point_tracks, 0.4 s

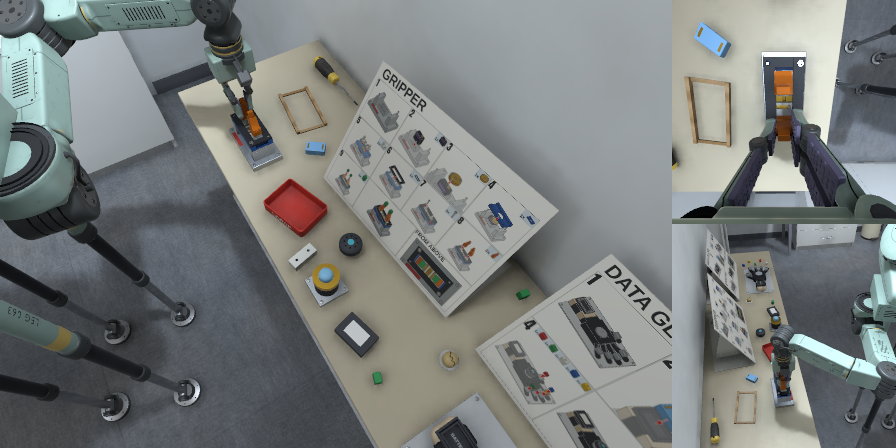R -215 -275 921, 0 50 87, -86 44 -25, 17. Base. Camera 784, 0 -49 -87
0: (229.6, 58.9, 0.817)
1: (248.8, 100.5, 0.925)
2: (234.0, 106.3, 0.916)
base: (0.000, 0.000, 0.000)

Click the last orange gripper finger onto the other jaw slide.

0: (229.3, 57.4, 0.813)
1: (246.6, 100.0, 0.921)
2: (235.6, 104.3, 0.914)
